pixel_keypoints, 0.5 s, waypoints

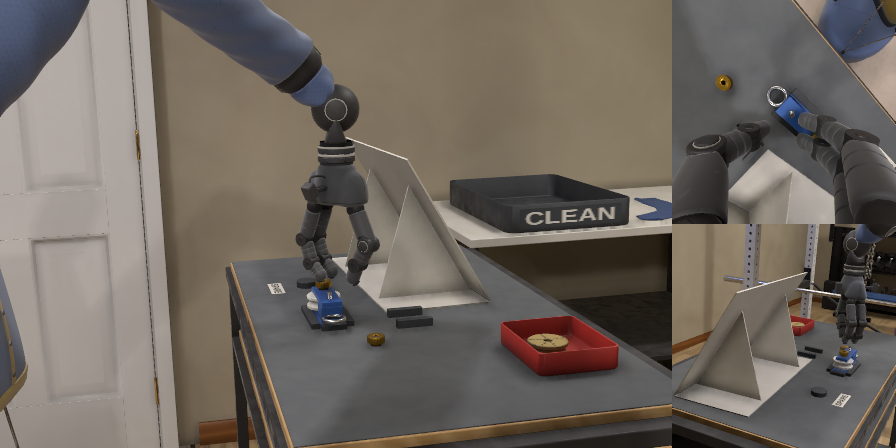R 5 75 1433, 2 98 20, -78 -10 62, 34, tips 0 -29 177, 15 28 178, -15 28 178. Camera 464, -3 -98 -20

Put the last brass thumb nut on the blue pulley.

R509463477529571496495576459t500501500i500501500m500500500
